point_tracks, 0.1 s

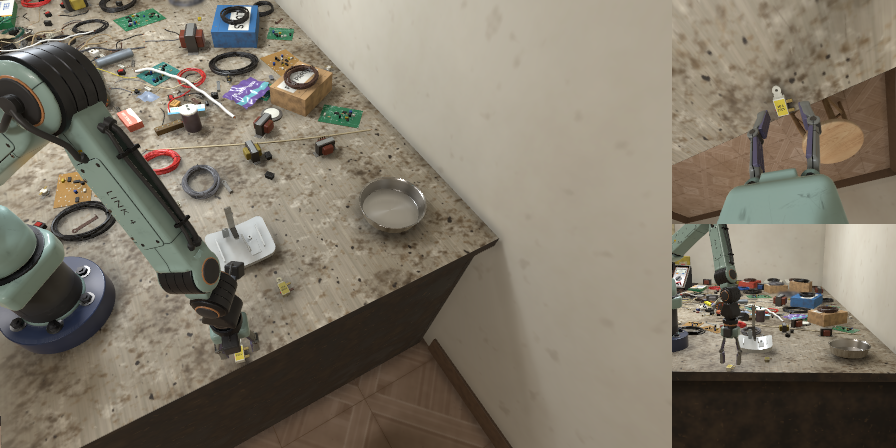R -163 208 642, -5 60 80, 96 -19 20, 39. Camera 681, 5 -60 -80
0: (225.0, 318.6, 0.546)
1: (220.2, 351.6, 0.636)
2: (255.7, 342.5, 0.648)

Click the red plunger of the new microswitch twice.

0: (226.4, 323.2, 0.559)
1: (221.5, 354.9, 0.649)
2: (256.3, 346.0, 0.661)
